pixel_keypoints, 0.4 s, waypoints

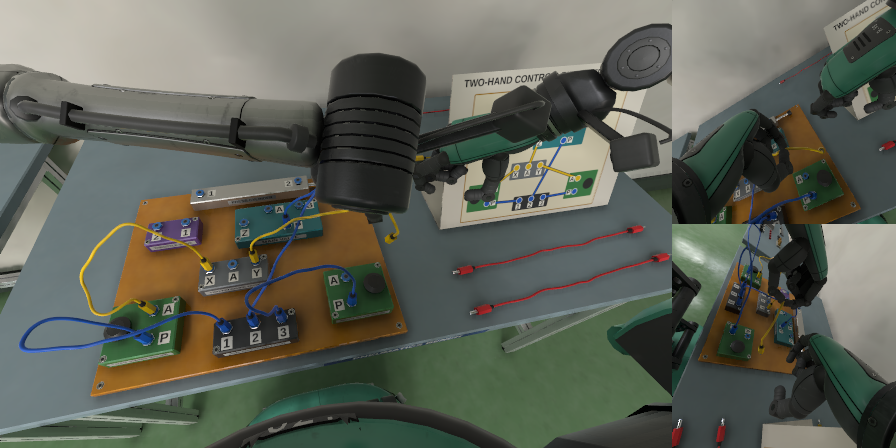R 162 -40 419, -2 58 81, -98 -17 9, 25, tips 17 19 107, 16 74 108, 6 44 74, -10 40 66, -21 39 60. L 42 -23 369, 16 55 82, 19 80 -57, 0, tips 18 -39 106, 19 -51 108, 7 -45 63, -10 -43 56, -22 -42 51. Base. Head -11 49. Camera 1316, 2 -59 -81

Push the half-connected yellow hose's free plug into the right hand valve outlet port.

R676333478650448482615440484t500500500i500500500m500500500r500500500l500500500 L524358500t501493497i501507495m500501501r499500500l501501501
